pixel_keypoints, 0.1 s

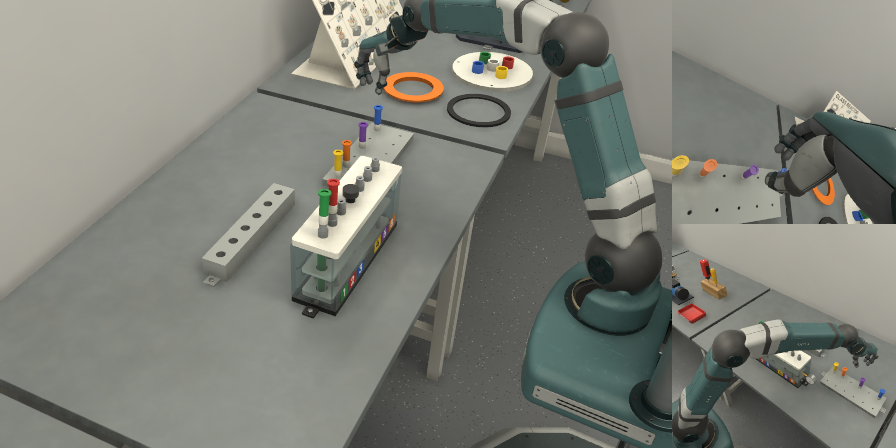R 78 -300 1589, -5 76 65, -56 -56 62, 29, tips 15 25 124, 24 69 125, 6 69 125. Base. Camera 938, 2 -79 -62

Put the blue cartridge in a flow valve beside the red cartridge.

R544208535545289535535276532t499500500i500500500m500500500 B500500500
